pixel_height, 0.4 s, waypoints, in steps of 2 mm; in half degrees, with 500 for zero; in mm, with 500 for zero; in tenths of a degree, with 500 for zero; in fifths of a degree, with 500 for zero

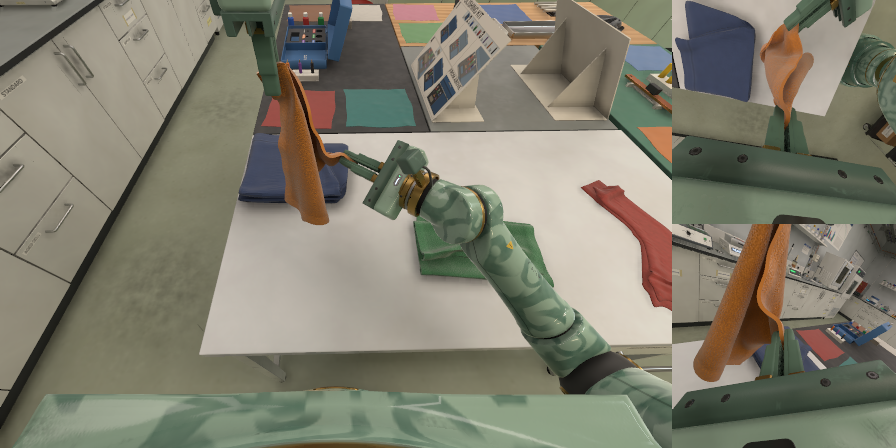R 23 324 364, -75 11 65, 48 -58 65, 3. L -83 184 355, -1 100 0, 0 0 -100, 3. Base. Head 0 55. Camera 1414, 0 82 57, 100 0 0

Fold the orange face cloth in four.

R358161549481495481497 L269095609500500504498 B500500500 E500499
